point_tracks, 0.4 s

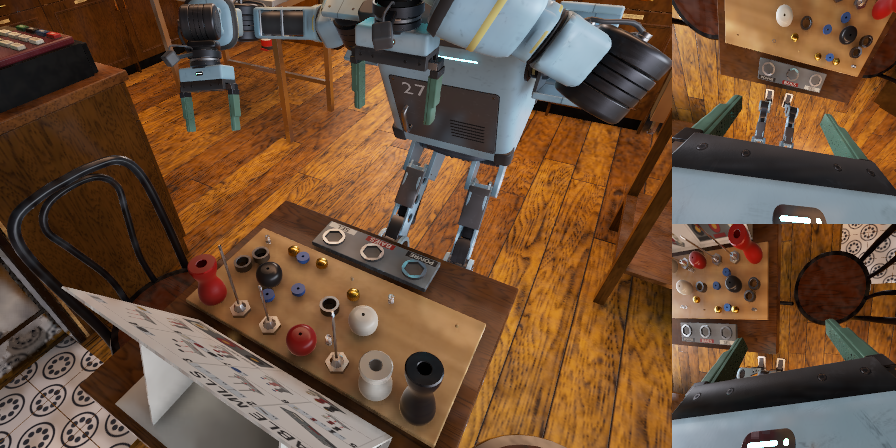R -272 -217 908, 4 96 26, -93 -6 37, 110. L 90 -184 646, 5 75 66, -84 -33 43, 110. Base. Camera 1430, -5 -75 -66
0: (205.0, 66.7, 0.876)
1: (236.4, 123.7, 0.884)
2: (188.4, 125.4, 0.932)
10: (396.4, 24.7, 0.567)
11: (356.5, 97.9, 0.674)
12: (431.4, 115.0, 0.619)
base: (0.000, 0.000, 0.000)

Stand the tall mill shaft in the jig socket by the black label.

0: (209.5, 68.8, 0.849)
1: (242.4, 127.9, 0.862)
2: (187.6, 128.9, 0.893)
10: (396.8, 24.6, 0.567)
11: (356.8, 97.9, 0.674)
12: (431.6, 115.0, 0.619)
